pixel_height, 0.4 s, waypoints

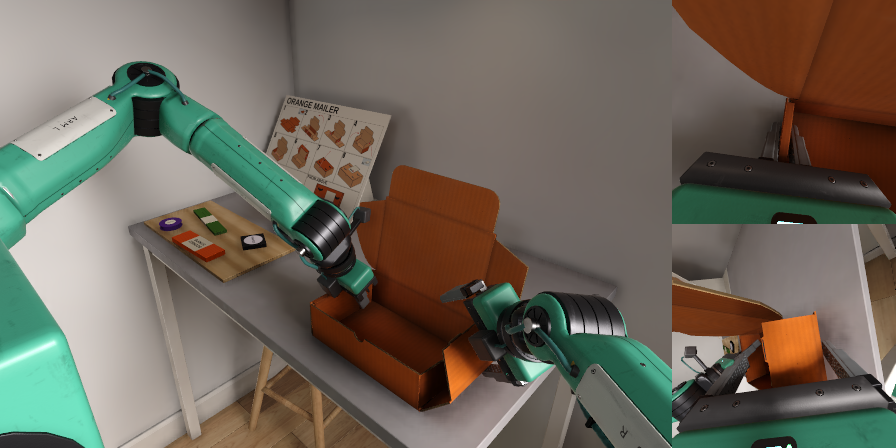R 183 434 522, -23 63 74, 46 74 -49, 108. L 30 501 708, 30 88 38, 67 9 -73, 13. Base. Camera 525, -1 44 90, 100 2 0

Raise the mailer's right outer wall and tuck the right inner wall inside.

R457318101511509500484 L358298022501500500498 B500500500
